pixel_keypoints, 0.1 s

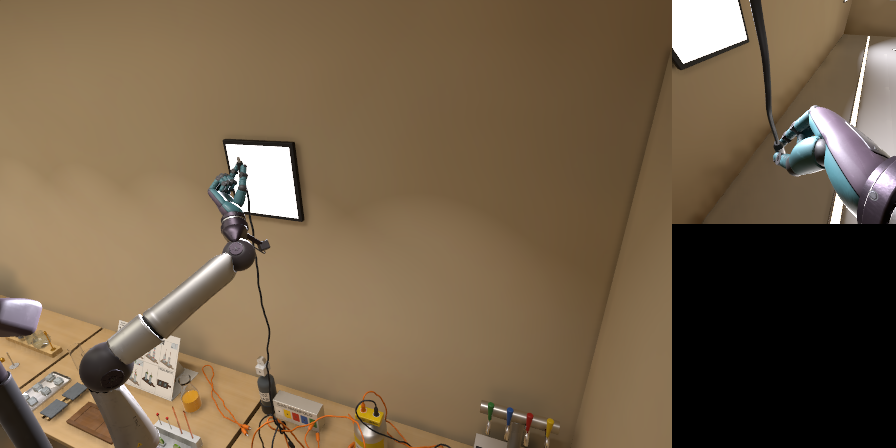R -249 -141 1078, 30 -95 11, -80 -19 57, 2, tips 14 35 125, 16 59 126, 7 45 63, -10 44 55, -22 42 50. Base. Camera 2353, -8 -90 -44

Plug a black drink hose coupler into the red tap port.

R382440467399373469396373465t504531487i507468484m500500500
